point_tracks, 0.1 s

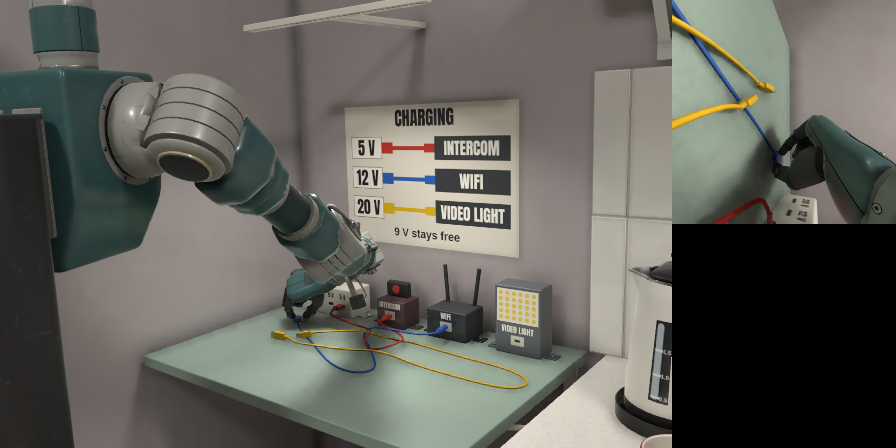R -80 197 1457, -17 66 73, -98 -3 -20, 5, tips 15 33 124, 15 62 126, 6 44 75, -10 40 66, -22 39 60. Base. Camera 455, -5 -98 -17
0: (306.2, 280.3, 1.369)
1: (304.3, 313.0, 1.460)
2: (293.0, 313.0, 1.455)
3: (0.015, 0.033, 0.124)
4: (0.015, 0.062, 0.126)
5: (0.006, 0.044, 0.075)
6: (-0.010, 0.040, 0.066)
7: (-0.022, 0.039, 0.060)
base: (0.000, 0.000, 0.000)

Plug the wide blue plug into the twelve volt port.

0: (305.1, 280.9, 1.369)
1: (303.1, 313.5, 1.460)
2: (292.0, 313.6, 1.455)
4: (0.016, 0.061, 0.126)
5: (0.006, 0.044, 0.074)
7: (-0.021, 0.039, 0.060)
